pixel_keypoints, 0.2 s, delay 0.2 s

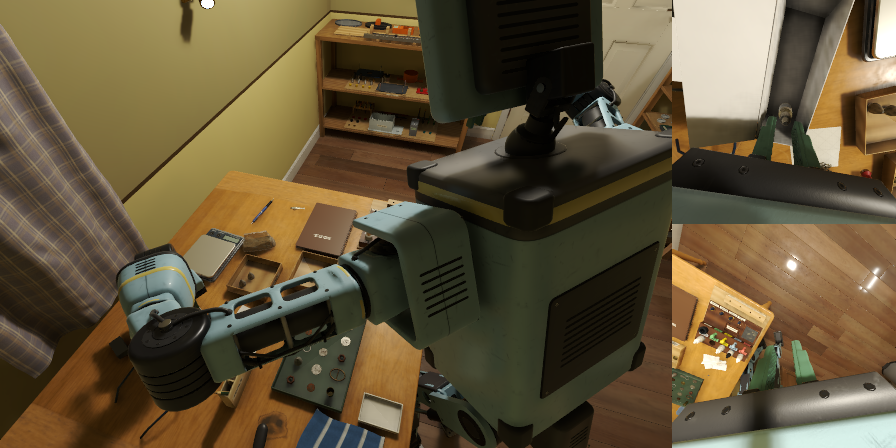R 400 -294 982, 1 69 73, 89 -33 31, 23. L -357 226 838, 0 70 72, 70 -51 50, 23. Base. Camera 843, 0 -69 -72

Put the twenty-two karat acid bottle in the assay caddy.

R650285500 L339598507363629506348646507 B500500500
